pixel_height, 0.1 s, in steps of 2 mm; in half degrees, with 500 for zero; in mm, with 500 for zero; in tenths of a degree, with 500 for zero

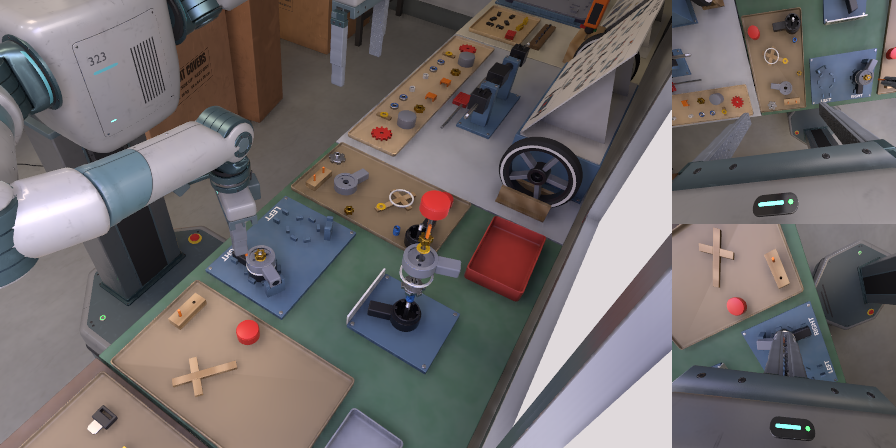R -151 726 598, -1 100 0, -40 0 92, 4. L 63 508 890, 0 100 0, -55 0 -83, 128. Base. Camera 1642, 3 74 67, 100 -4 0

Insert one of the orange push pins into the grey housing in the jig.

R246247451500485499496 L356062567 B500500500
